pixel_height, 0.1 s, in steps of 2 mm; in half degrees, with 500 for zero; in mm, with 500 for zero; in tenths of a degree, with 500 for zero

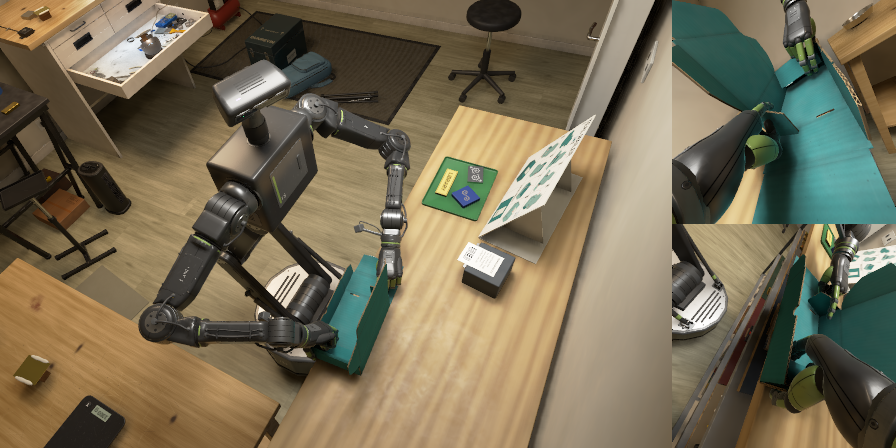R -177 1247 507, 6 96 -26, 66 16 74, 53, tips 15 21 124, 21 87 127, 4 91 128, -10 41 62, -22 40 57. L 12 1279 706, -6 93 -35, 13 36 92, 0, tips 22 -86 81, 26 -140 100, 6 -40 64, -10 -38 58, -22 -38 54. Base. Camera 2138, -8 79 60, 99 11 0

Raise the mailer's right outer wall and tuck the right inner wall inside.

R320349445500500500483t500500500i501491500m499484499r500500501l501500501 L383290427502499500500t501498497i497505505m500500500r500500500l500500500 B500500500
